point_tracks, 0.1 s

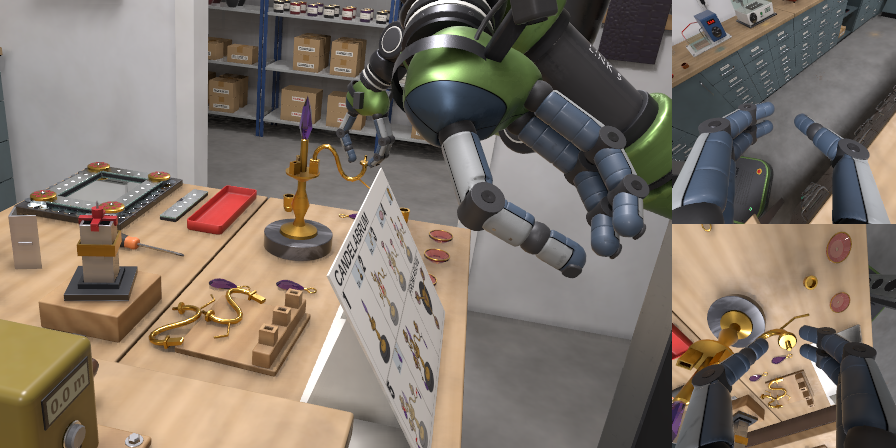R 56 -137 1284, -5 95 32, 86 21 -47, 34, tips 0 -26 146, 12 25 147, -12 25 147. L 141 6 356, 50 79 -35, -83 34 -43, 22, tips 0 20 146, 12 -19 147, -12 -19 147. Base. Camera 602, 9 -91 -39
0: (366.7, 96.2, 1.246)
1: (351.1, 153.7, 1.297)
2: (374.3, 157.9, 1.271)
3: (0.000, -0.026, 0.146)
4: (0.012, 0.025, 0.147)
5: (-0.012, 0.025, 0.147)
10: (462.4, 82.3, 0.398)
11: (559.0, 247.1, 0.347)
12: (608.8, 221.0, 0.365)
13: (0.000, 0.020, 0.146)
14: (0.012, -0.019, 0.147)
15: (-0.012, -0.019, 0.147)
base: (0.000, 0.000, 0.000)

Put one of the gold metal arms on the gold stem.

0: (366.9, 98.9, 1.248)
1: (351.2, 156.2, 1.299)
2: (374.5, 160.5, 1.273)
4: (0.012, 0.024, 0.146)
5: (-0.012, 0.024, 0.146)
10: (462.5, 82.3, 0.398)
11: (559.2, 247.0, 0.347)
12: (608.9, 221.0, 0.365)
